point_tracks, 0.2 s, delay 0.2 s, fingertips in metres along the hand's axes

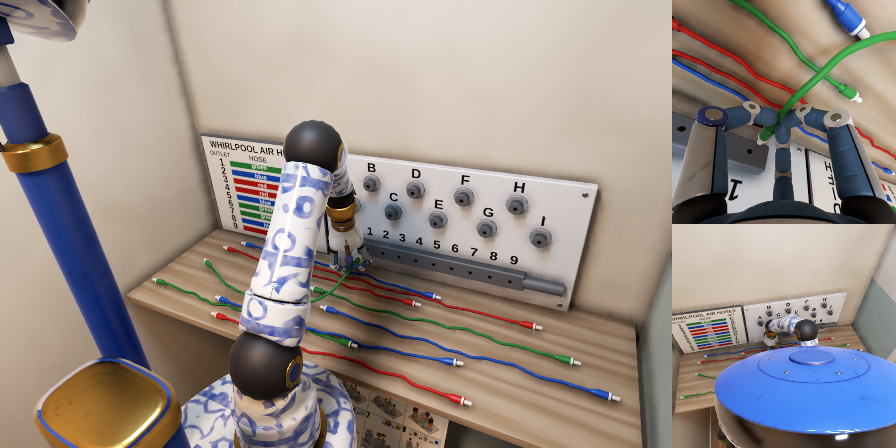R 38 118 1194, 13 77 62, -90 -18 41, 2, tips 0 -17 132, 5 1 133, -5 1 133. Base. Camera 1655, -7 -86 -50
0: (344.0, 233.0, 1.119)
1: (353.0, 267.7, 1.190)
2: (345.5, 265.9, 1.198)
3 thumb: (0.000, -0.017, 0.132)
4 index: (0.005, 0.001, 0.133)
5 middle: (-0.005, 0.001, 0.133)
base: (0.000, 0.000, 0.000)

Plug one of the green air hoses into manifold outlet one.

0: (347.2, 232.8, 1.126)
1: (356.3, 266.9, 1.198)
2: (347.5, 265.3, 1.206)
3 thumb: (0.000, -0.006, 0.126)
4 index: (-0.012, -0.006, 0.119)
5 middle: (0.011, -0.007, 0.120)
